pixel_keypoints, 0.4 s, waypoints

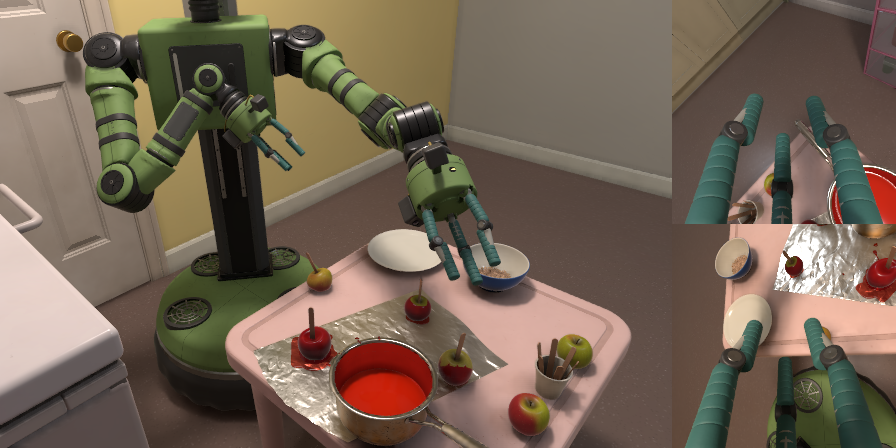R -97 -134 1052, 71 70 7, -37 45 -81, 42. L 166 52 608, 22 83 -50, -96 9 -27, 43. Camera 1169, -2 -87 -50

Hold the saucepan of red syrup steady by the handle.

R417411547 L597541574
